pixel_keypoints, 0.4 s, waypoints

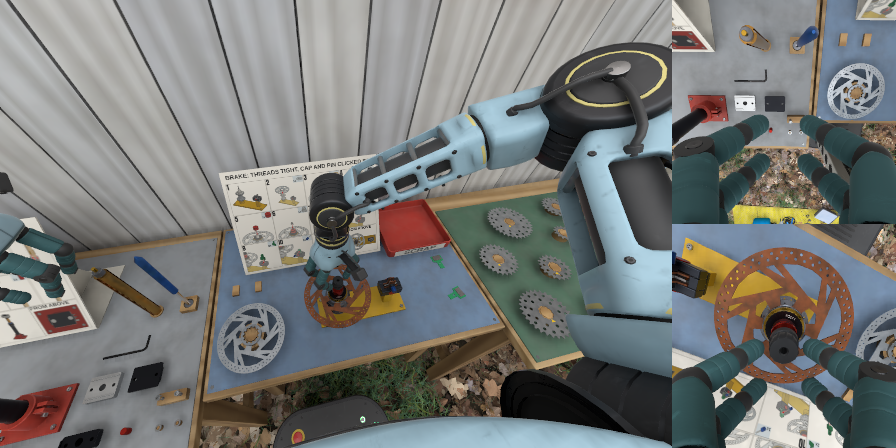R -7 111 529, 0 66 75, -80 45 -40, 30, tips 19 -23 131, 19 23 131, -19 23 131, -19 -23 131. L -410 80 332, 0 66 75, 98 -16 14, 24, tips 19 20 131, 19 -20 131, -19 -20 131, -19 20 131. Base. Camera 1402, 0 -66 -76

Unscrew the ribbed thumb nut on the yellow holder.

R495526501503566498489581505t500505500i500495500m500495500r500505500 L119500499228579501188589499t500499500i500500500m500500500r500500500 B500500500
